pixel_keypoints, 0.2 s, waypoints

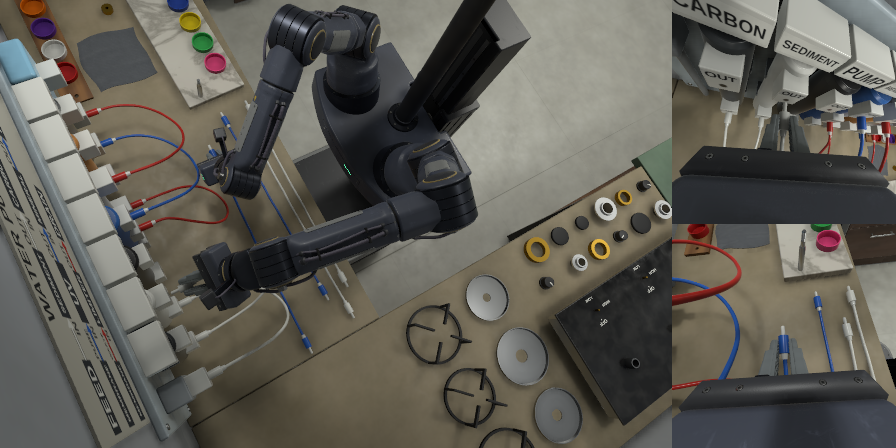R -300 -167 1205, -45 -35 82, 86 -42 29, 13. L -280 117 925, -79 24 56, -40 -90 -18, 13. Base. Camera 2087, 18 -27 -94

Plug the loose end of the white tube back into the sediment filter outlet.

R392416500376400502383395498 L387578495343588496348602494 B500500500
